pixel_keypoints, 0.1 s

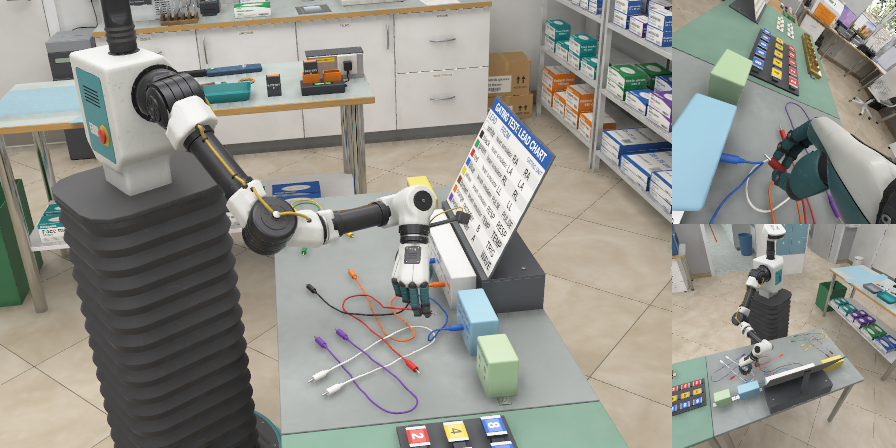R 183 178 1630, 14 90 42, -23 44 -87, 7, tips 15 33 124, 24 57 125, 6 53 125, -10 42 56, -22 42 51. Base. Camera 969, -6 -90 -44

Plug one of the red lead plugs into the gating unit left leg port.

R576533537582602535582608539t503520493i498491497m499490495r500500500l501500501 B500500500
